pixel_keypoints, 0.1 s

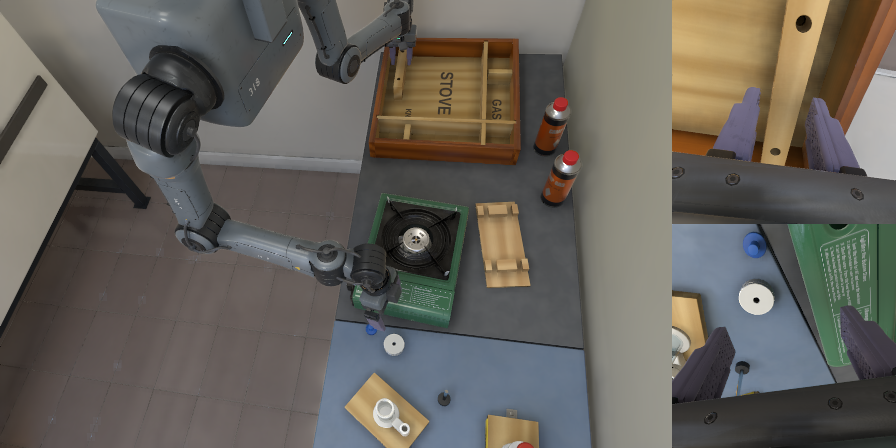R 120 193 1169, 27 54 80, 41 -81 41, 94. L 217 -544 1645, 13 49 86, -98 -8 19, 42. Base. Camera 1262, -13 -50 -86

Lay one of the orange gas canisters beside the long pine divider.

R540587500 L568200477560246480579246477 B500500500
